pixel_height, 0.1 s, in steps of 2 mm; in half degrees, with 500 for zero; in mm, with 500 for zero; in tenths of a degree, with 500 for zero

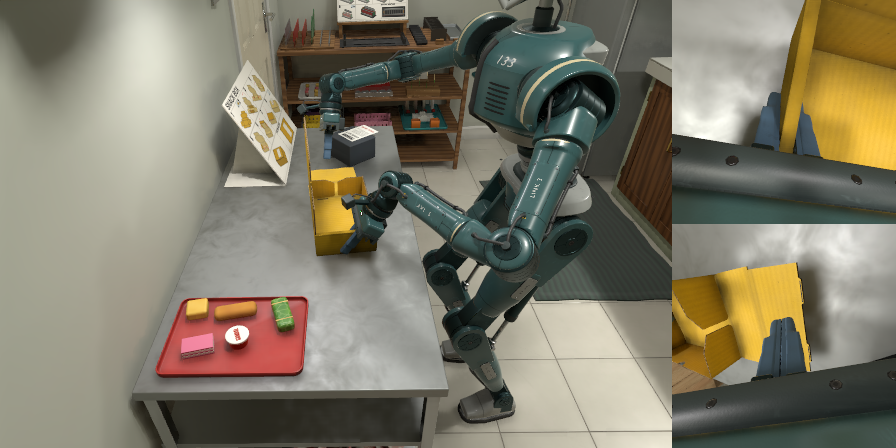R -50 648 1259, -10 88 -46, -15 45 88, 0. L -2 710 892, -56 83 2, -10 -9 99, 9. Base. Camera 1533, -2 58 81, 100 4 0

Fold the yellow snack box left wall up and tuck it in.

R327163425496502491501 L345249411504500501491 B500500500
